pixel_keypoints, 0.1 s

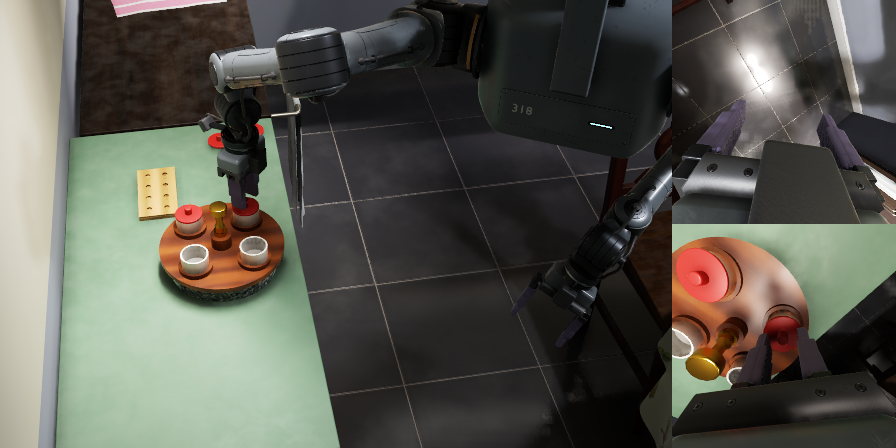R -176 -55 1855, 0 74 67, 48 -59 65, 34. L 394 193 1865, -45 73 51, -81 -57 10, 94. Base. Camera 2193, 0 -74 -68

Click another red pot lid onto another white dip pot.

R401361508397446508412423508 L736582500 B500500500
